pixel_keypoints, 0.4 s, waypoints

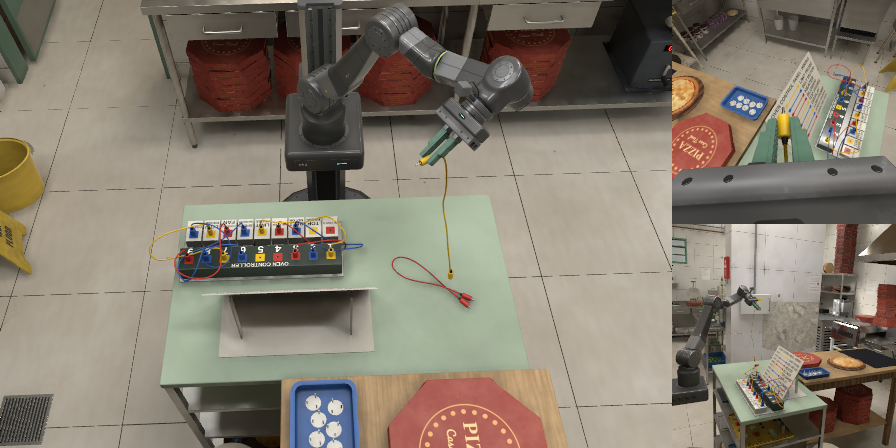R 200 -145 1303, -69 69 24, -52 -69 50, 14. Base. Camera 1536, -1 -58 -81

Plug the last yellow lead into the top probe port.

R633337500594402502589394497 B500500500
